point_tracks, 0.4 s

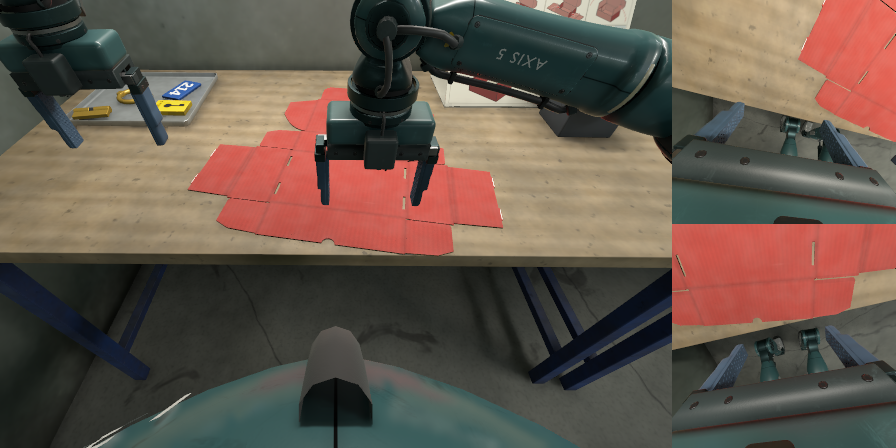R 46 -40 422, 0 66 75, 100 1 -1, 109. L -297 -119 426, 1 66 75, 100 -4 2, 106. Base. Head 0 48. Camera 1185, 0 -67 -74
0: (379.0, 110.0, 0.332)
1: (321.1, 192.9, 0.423)
2: (418.3, 193.8, 0.422)
10: (54.5, 36.2, 0.336)
11: (161.8, 133.1, 0.428)
12: (67.3, 136.1, 0.425)
base: (0.000, 0.000, 0.000)
head: (-0.001, 0.837)

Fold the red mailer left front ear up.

0: (424.6, 98.4, 0.354)
1: (379.5, 170.9, 0.455)
2: (429.8, 175.8, 0.450)
10: (84.4, 37.5, 0.366)
11: (167.0, 118.6, 0.467)
12: (119.7, 130.8, 0.459)
head: (0.000, 0.836)
